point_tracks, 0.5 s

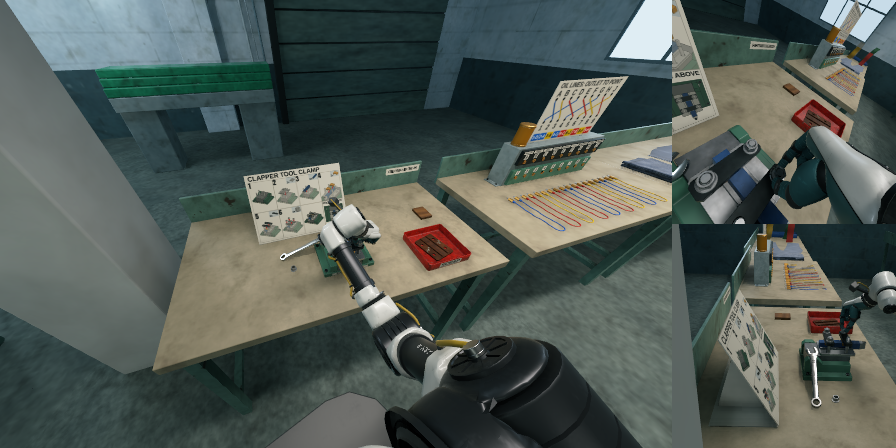R 87 63 814, -14 63 77, 80 -39 46, 6, tips 15 32 124, 16 61 125, 6 45 62, -10 43 56, -22 41 51. Base. Camera 1568, 0 -76 -65
0: (367.3, 219.1, 0.722)
1: (356.4, 241.8, 0.808)
2: (361.7, 238.8, 0.820)
3: (0.015, 0.032, 0.124)
4: (0.016, 0.061, 0.125)
5: (0.006, 0.045, 0.062)
6: (-0.010, 0.043, 0.056)
7: (-0.022, 0.041, 0.051)
base: (0.000, 0.000, 0.000)

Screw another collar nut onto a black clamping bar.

0: (359.8, 222.2, 0.713)
1: (355.8, 239.8, 0.815)
2: (361.2, 240.9, 0.812)
3: (0.018, 0.046, 0.120)
4: (0.018, 0.045, 0.119)
6: (-0.011, 0.043, 0.056)
7: (-0.021, 0.041, 0.051)
